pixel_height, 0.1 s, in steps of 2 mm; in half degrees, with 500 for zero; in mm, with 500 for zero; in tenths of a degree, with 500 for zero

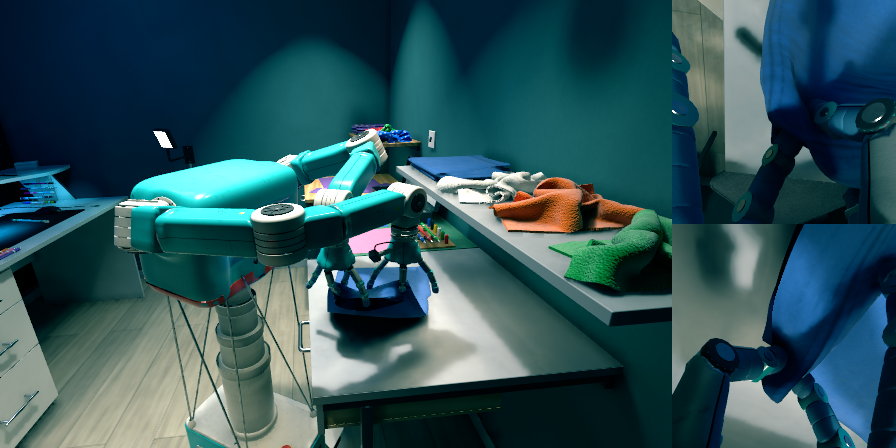R 141 418 727, 0 100 0, 17 0 98, 2, tips 0 -6 119, 75 0 122, 0 9 120, -75 0 122. L -12 422 714, 0 100 -1, 53 1 85, 2, tips 0 25 122, 81 0 120, 0 10 118, -75 0 122. Base. Camera 1298, -1 33 94, 100 3 0

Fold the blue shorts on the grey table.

R400277448500500500498t500518485i499500500m500469474r500500500 L336284445500500500498t500473485i504500497m500527470r500500500 B500500500
